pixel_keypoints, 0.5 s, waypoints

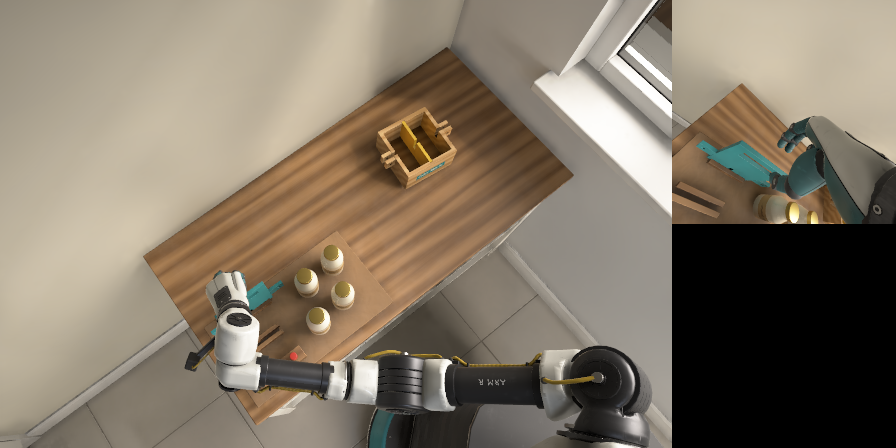R -215 157 1153, 16 16 97, -60 -77 23, 38, tips 15 20 124, 24 73 125, 6 74 125, -10 40 66, -21 39 60. Base. Camera 2170, -2 -31 -95

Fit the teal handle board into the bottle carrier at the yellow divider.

R381607518408623517395597515t500504500i500495500m500495500l500500500 B500500500
